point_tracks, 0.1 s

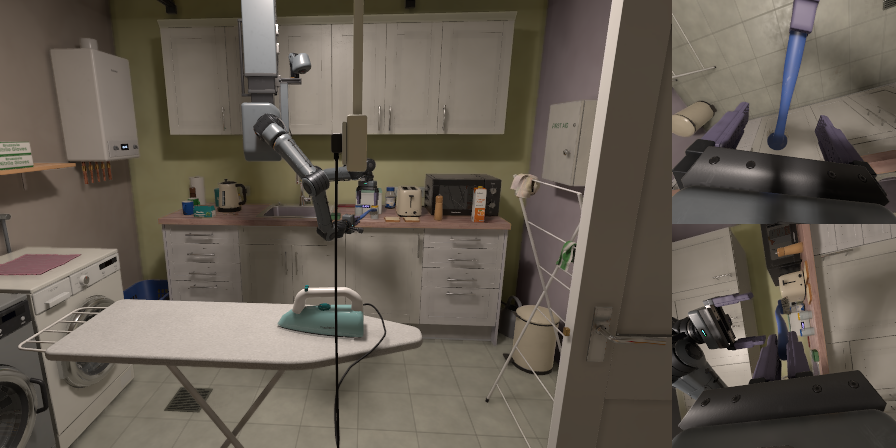R 112 -24 2087, 49 -24 84, 3 96 26, 14. L 174 -119 2167, 1 97 23, -86 -11 50, 94. Base. Camera 1497, 0 -97 -23
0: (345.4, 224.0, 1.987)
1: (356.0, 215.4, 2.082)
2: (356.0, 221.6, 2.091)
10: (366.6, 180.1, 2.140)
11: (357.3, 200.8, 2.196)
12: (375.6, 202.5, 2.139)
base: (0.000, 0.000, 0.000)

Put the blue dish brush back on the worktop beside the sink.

0: (345.5, 224.0, 1.986)
1: (356.0, 216.7, 2.083)
2: (356.1, 220.3, 2.089)
10: (366.7, 180.1, 2.139)
11: (357.4, 200.8, 2.195)
12: (375.7, 202.5, 2.138)
base: (-0.035, 0.003, 0.080)
